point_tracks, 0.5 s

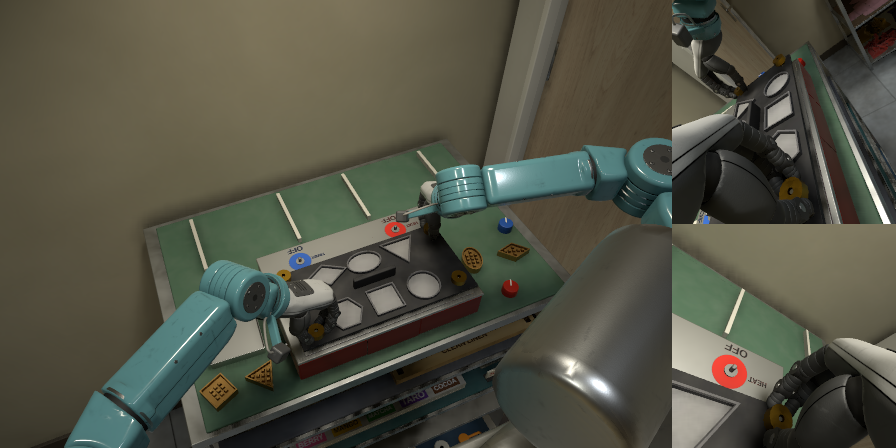R 176 8 1010, 3 68 73, 0 -73 68, 16, tips 11 32 123, 24 61 125, 5 65 125. L -35 172 867, 4 68 73, -74 51 -43, 16, tips 20 -32 124, 24 -64 125, 6 -61 124. Base. Camera 1683, -3 -68 -73
0: (435.2, 180.0, 0.922)
1: (429.6, 234.2, 0.998)
2: (427.3, 220.1, 1.023)
3: (0.011, 0.032, 0.123)
4: (0.024, 0.061, 0.125)
5: (0.005, 0.065, 0.125)
10: (308.2, 285.2, 0.779)
11: (305.1, 335.9, 0.859)
12: (321.9, 322.7, 0.875)
13: (0.020, -0.032, 0.124)
14: (0.024, -0.064, 0.125)
15: (0.006, -0.061, 0.124)
base: (0.000, 0.000, 0.000)

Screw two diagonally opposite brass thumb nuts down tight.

0: (435.3, 179.5, 0.923)
1: (428.7, 230.8, 1.004)
2: (429.0, 222.7, 1.018)
3: (0.021, 0.061, 0.111)
4: (0.021, 0.047, 0.119)
5: (0.005, 0.050, 0.118)
10: (309.2, 284.9, 0.779)
11: (308.9, 332.5, 0.863)
12: (319.7, 326.3, 0.871)
13: (0.016, -0.061, 0.111)
14: (0.022, -0.048, 0.119)
15: (0.005, -0.049, 0.119)
